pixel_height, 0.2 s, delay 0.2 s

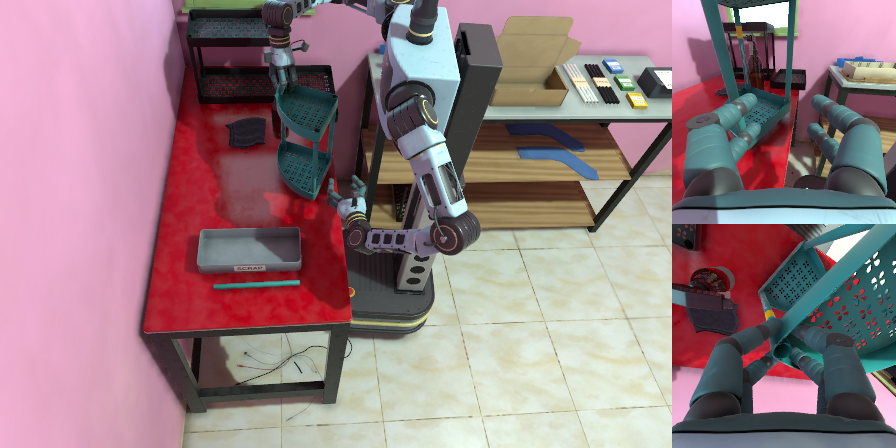R -102 966 1261, 7 98 -21, 49 -22 -84, 1, tips 19 -8 129, 19 9 130, -19 12 130, -19 -8 129. L 90 1129 1017, -25 3 97, 97 0 25, 55, tips 18 36 131, 19 -36 131, -19 -36 131, -19 36 131. Base. Camera 1266, 5 79 61, 100 -6 0

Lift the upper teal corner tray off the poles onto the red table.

R286085301497540499499t499525483i501460465m501460468r501538469 L342184137500500500501t500500500i500500500m500500500r500500500 B500500500
